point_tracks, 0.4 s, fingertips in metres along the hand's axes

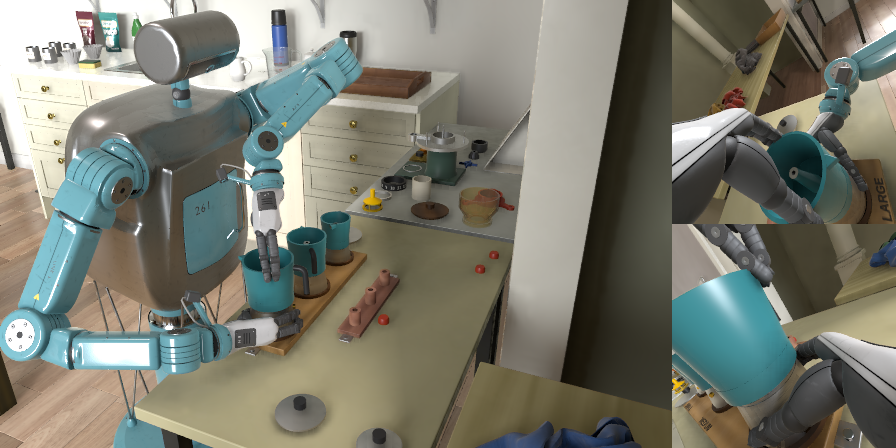R -130 184 1221, 19 -14 97, 98 6 -18, 85, tips 16 -2 125, 24 98 126, 7 99 125. L -132 72 1167, 2 90 44, -19 -42 88, 96, tips 16 12 123, 20 -102 125, 4 -97 126. Base. Camera 740, -2 -90 -44
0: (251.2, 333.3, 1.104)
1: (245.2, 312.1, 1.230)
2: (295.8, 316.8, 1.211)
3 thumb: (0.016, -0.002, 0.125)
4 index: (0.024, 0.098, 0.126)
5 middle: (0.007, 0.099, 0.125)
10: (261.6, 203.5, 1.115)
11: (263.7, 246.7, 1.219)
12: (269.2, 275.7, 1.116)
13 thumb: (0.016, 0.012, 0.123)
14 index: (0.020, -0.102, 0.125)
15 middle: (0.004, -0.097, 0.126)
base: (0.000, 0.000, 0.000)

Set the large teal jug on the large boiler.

0: (251.4, 333.4, 1.105)
1: (248.8, 312.5, 1.230)
2: (292.3, 316.5, 1.213)
3 thumb: (0.017, 0.040, 0.123)
4 index: (0.023, 0.079, 0.129)
5 middle: (0.006, 0.075, 0.124)
10: (261.0, 203.3, 1.116)
11: (276.8, 248.1, 1.212)
12: (253.9, 273.2, 1.126)
13 thumb: (0.017, -0.036, 0.126)
14 index: (0.018, -0.077, 0.129)
15 middle: (0.005, -0.081, 0.125)
